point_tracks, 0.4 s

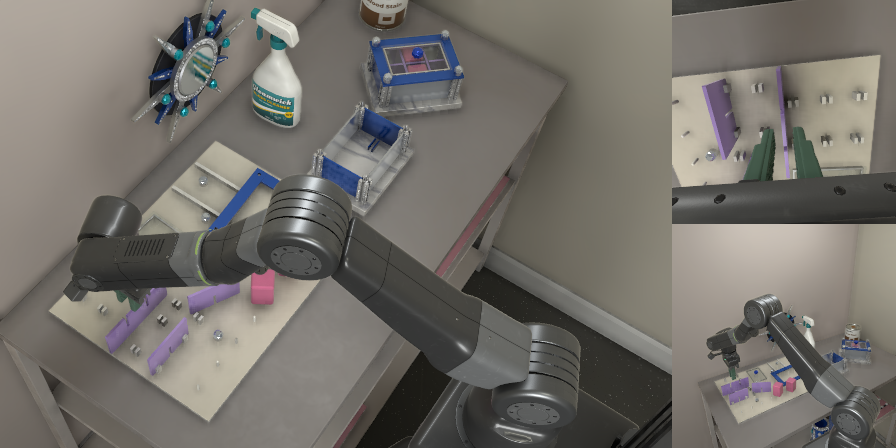R -347 125 1490, -7 54 84, -82 -51 26, 18. Base. Camera 1445, 8 -55 -83
0: (119.2, 261.5, 1.390)
1: (137.2, 303.8, 1.485)
2: (119.8, 291.8, 1.495)
base: (0.000, 0.000, 0.000)

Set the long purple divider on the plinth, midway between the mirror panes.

0: (120.8, 262.2, 1.395)
1: (138.3, 304.7, 1.490)
2: (121.0, 292.7, 1.500)
